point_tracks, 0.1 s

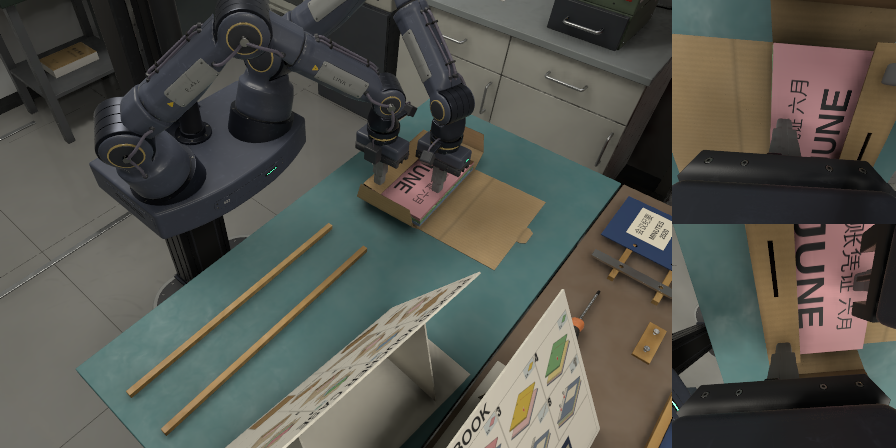R 100 -105 1237, 0 68 74, 77 46 -43, 0. L 234 -88 1247, 1 68 73, -77 -46 44, 0. Base. Camera 902, 0 -67 -74
0: (381.8, 135.4, 1.149)
1: (375.2, 175.2, 1.242)
2: (382.2, 178.9, 1.233)
10: (443.8, 144.1, 1.159)
11: (432.8, 183.2, 1.251)
12: (440.2, 186.9, 1.242)
base: (0.000, 0.000, 0.000)

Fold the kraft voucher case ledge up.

0: (374.2, 123.0, 1.141)
1: (367.9, 164.0, 1.234)
2: (375.0, 167.6, 1.226)
10: (444.2, 146.1, 1.162)
11: (432.8, 184.9, 1.254)
12: (440.1, 188.6, 1.246)
